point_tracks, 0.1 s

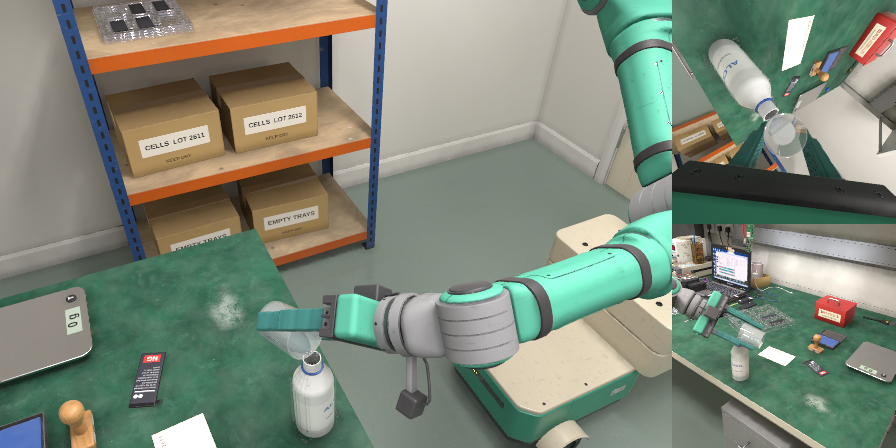R -68 135 729, -77 12 62, -63 -30 -72, 58. Camera 1489, 0 -78 -63
0: (355.9, 324.3, 0.654)
1: (303.7, 329.7, 0.757)
2: (262.6, 319.9, 0.700)

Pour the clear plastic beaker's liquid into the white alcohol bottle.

0: (356.4, 325.3, 0.654)
1: (302.7, 329.4, 0.756)
2: (263.7, 320.2, 0.701)
